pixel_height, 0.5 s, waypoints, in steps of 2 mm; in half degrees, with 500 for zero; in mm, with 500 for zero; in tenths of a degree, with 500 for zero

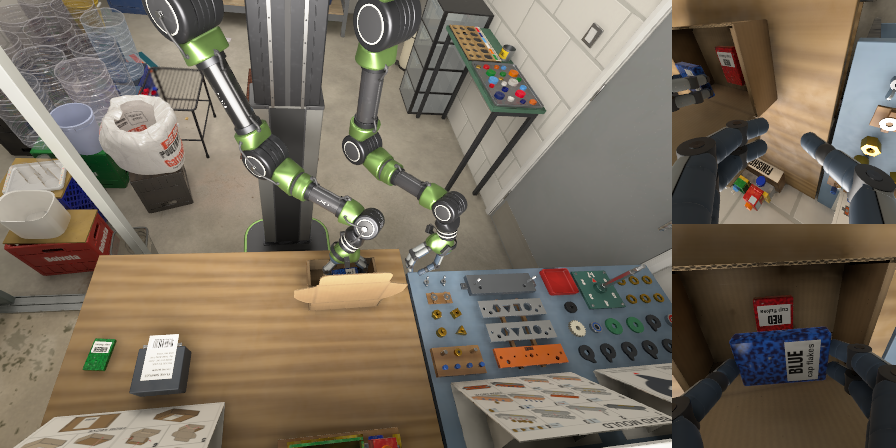R 147 945 441, 17 97 -19, 98 -14 16, 80, tips 0 -50 145, 12 48 146, -12 47 147. L 368 905 460, -46 80 -38, 88 47 -7, 30, tips 0 25 146, 12 -23 147, -12 -23 147. Base. Camera 1853, 10 82 56, 99 -12 0

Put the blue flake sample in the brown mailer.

R342283420499505515485t500509500i500491500m500492500 L415268474500500500499t500500500i500500499m500500500 B500500500
